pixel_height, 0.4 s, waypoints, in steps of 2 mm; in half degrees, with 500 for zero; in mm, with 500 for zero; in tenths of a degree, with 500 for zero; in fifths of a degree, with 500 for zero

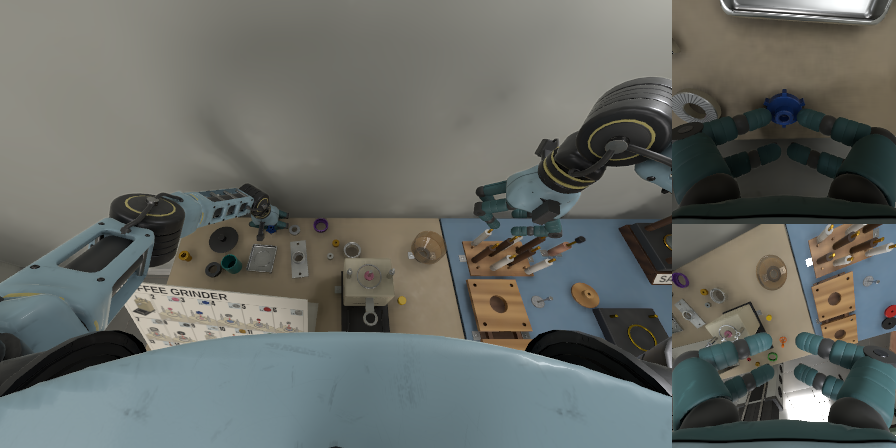R 298 398 212, -1 100 0, 94 1 -35, 19, tips 19 -18 109, 19 18 109, -19 18 109, -19 -18 109. L -226 782 415, 1 98 18, -100 0 5, 21, tips 19 19 109, 19 -19 109, -19 -10 105, -19 11 105. Base. Head 0 62. Camera 1524, 0 88 47, 100 0 0

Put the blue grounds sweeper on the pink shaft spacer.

R499222563500500500501t500500500i500501500m500500500r500500500 L291225423500547500485t500494497i500510495m500500500r500500500 B500500500 E500500
